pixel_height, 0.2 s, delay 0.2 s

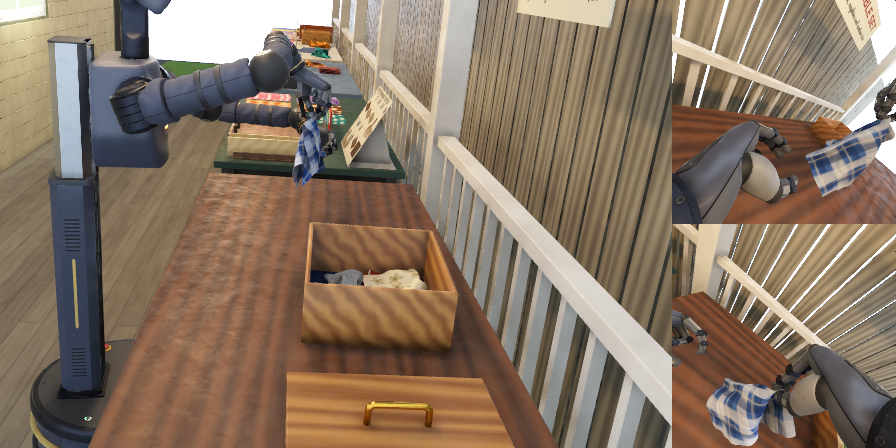R -26 363 1950, 9 100 1, 99 -9 12, 0, tips 13 38 124, 24 47 125, 7 50 125, -10 42 56, -22 42 51. L -18 505 2126, -14 36 -92, -98 4 17, 32, tips 15 -24 124, 23 -71 125, 7 -71 125, -10 -40 65, -21 -39 59. Base. Camera 686, 3 33 94, 100 -8 0

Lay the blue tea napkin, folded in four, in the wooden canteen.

R316113323t504519493i497492497m499492496r500500500l501499501 L324148192504523496505t500503501i500499501m500498501r500500501l500500501
